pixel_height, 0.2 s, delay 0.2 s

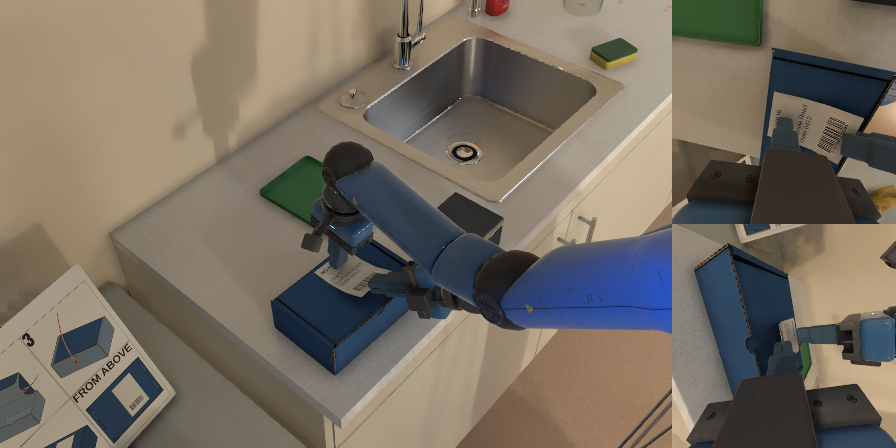R 38 948 805, -81 41 43, -30 -91 30, 0. L -29 948 863, -10 99 9, 71 13 -69, 0. Base. Camera 1049, -2 71 71, 100 3 0

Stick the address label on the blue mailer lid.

R377283102500500500499 L338266080500500500500 B500500500
